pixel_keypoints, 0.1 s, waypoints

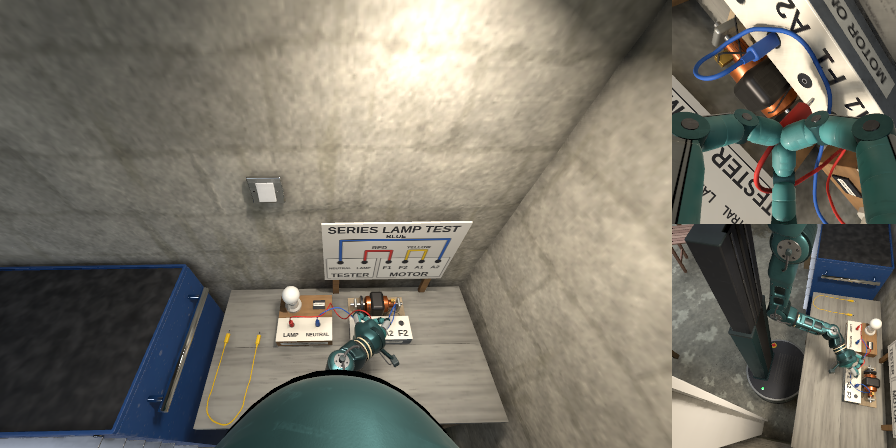R 114 318 849, 18 -3 98, -92 36 18, 2, tips 0 -10 136, 5 3 133, -10 6 136. Base. Camera 955, 0 -67 -74

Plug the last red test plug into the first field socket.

R532671506535643506532645504t500504497i498499499m506497496 B501500500
